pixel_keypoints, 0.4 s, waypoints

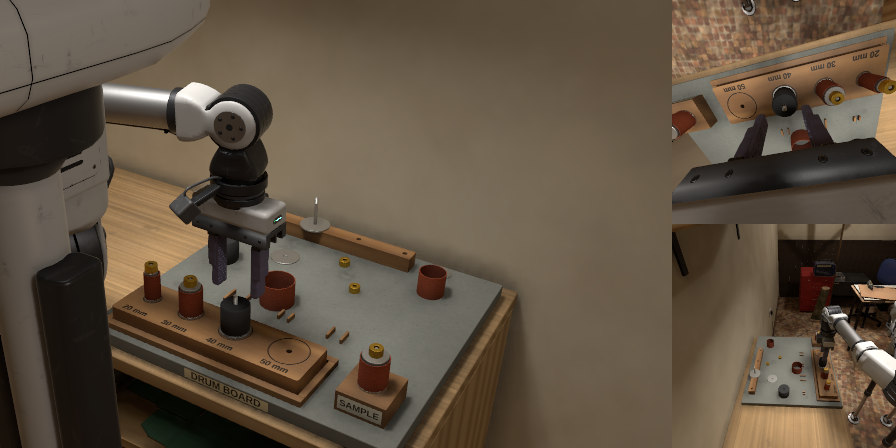R -127 74 980, -7 88 46, -88 -27 39, 49. Base. Camera 1455, 7 -89 -46

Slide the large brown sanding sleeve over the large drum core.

R452427526472562524426538525 B500500500
